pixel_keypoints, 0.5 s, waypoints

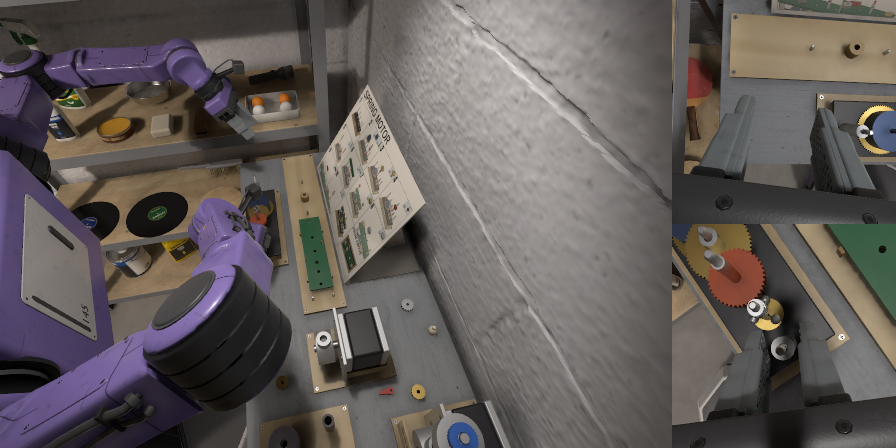R -182 38 776, 13 18 98, 97 18 -16, 25. L -232 -257 875, 52 50 70, 6 79 -61, 44. Base. Camera 721, -2 -61 -79

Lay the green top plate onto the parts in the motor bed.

R401496456410506463432512463 L379304500 B500500500
